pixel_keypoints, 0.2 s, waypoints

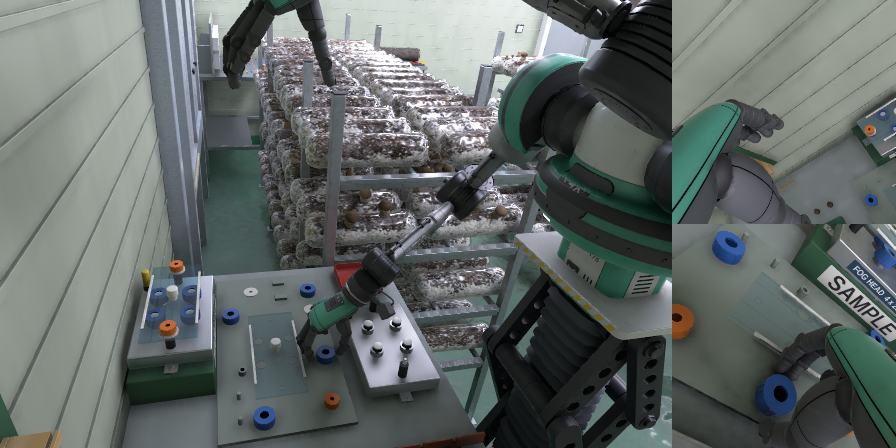R -22 269 948, -6 88 47, -97 5 -22, 47, tips 15 16 124, 23 78 125, 6 78 125, -10 40 66, -22 39 59. L -65 -183 559, -6 87 48, 97 -5 22, 96, tips 15 12 123, 21 -106 124, 4 -106 125, -13 -107 122, -28 -104 102. Base. Camera 720, 6 -87 -48

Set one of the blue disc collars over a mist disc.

R492622500502686500474691501t500500500i500500500m500500500r500500500l500500500 L447126500 B500500500
